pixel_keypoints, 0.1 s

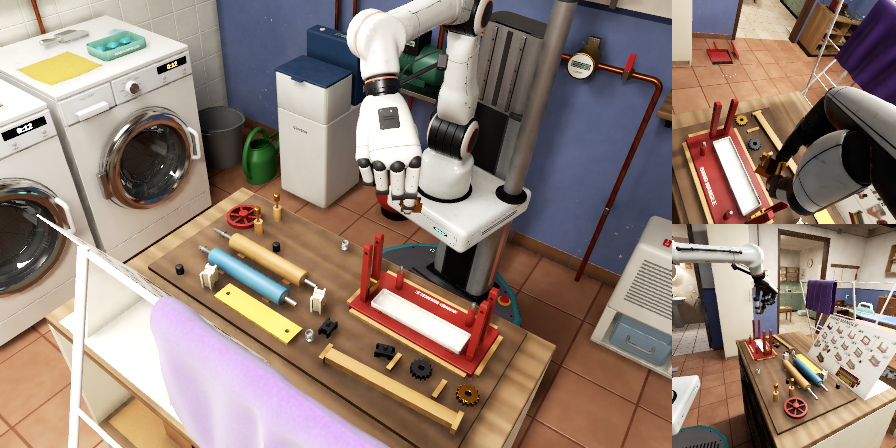R 129 -47 1017, 13 75 64, 3 65 -76, 7, tips 21 47 176, 22 85 178, 9 64 89, -14 60 80, -31 60 72. Base. Camera 909, 2 -77 -64

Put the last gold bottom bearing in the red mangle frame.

R591391456590469459594479464t501516496i502484495m500500500r500500500l501500500 B500500500
